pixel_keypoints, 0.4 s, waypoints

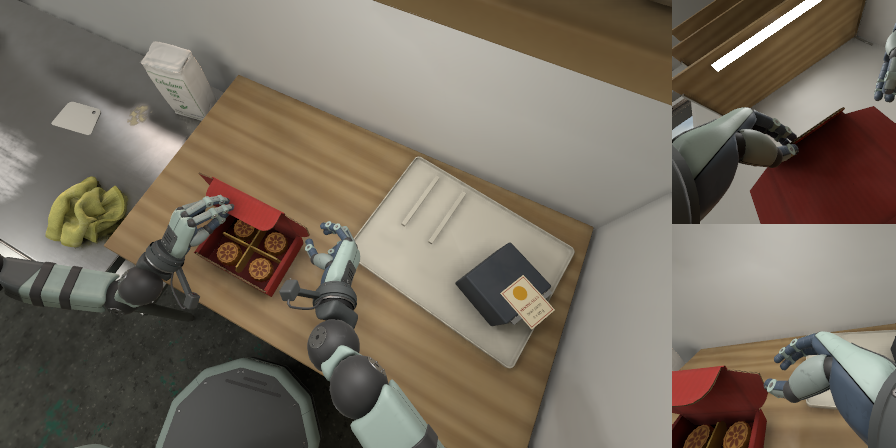R -30 22 605, -54 -42 73, 76 -62 21, 23, tips 12 21 104, 20 58 105, 5 57 105, -8 34 55. L -199 -23 623, 74 -48 48, -13 59 79, 4, tips 14 -37 104, 21 -53 107, 6 -55 107, -8 -35 47. Base. Camera 1522, -2 -35 -94

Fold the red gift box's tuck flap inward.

R522571500473527501490507499t500500500i500500500m500500500r500500500 L334533544396489540393473525t500512501i499495498m499499497r500501504 B500500500
